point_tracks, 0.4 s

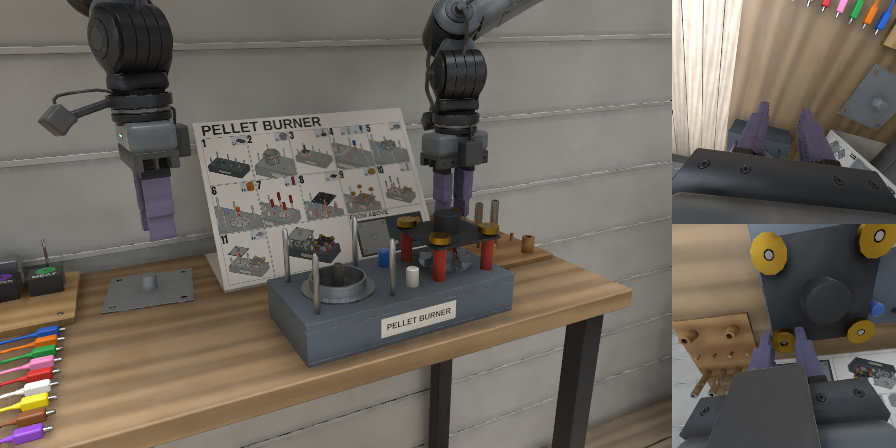R 187 -25 835, 3 95 31, -89 17 -43, 27. L -212 0 618, 3 95 31, -50 -25 82, 36. Base. Camera 373, -3 -95 -31
0: (454.2, 132.9, 0.798)
1: (462.4, 205.4, 0.845)
2: (439.2, 209.9, 0.825)
10: (142.1, 121.2, 0.581)
11: (151.9, 217.1, 0.641)
12: (162.3, 229.1, 0.595)
base: (0.000, 0.000, 0.000)

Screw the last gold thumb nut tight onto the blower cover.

0: (453.4, 133.2, 0.796)
1: (461.9, 209.3, 0.825)
2: (439.1, 206.8, 0.842)
10: (141.8, 121.2, 0.580)
11: (151.6, 217.2, 0.641)
12: (162.0, 229.2, 0.594)
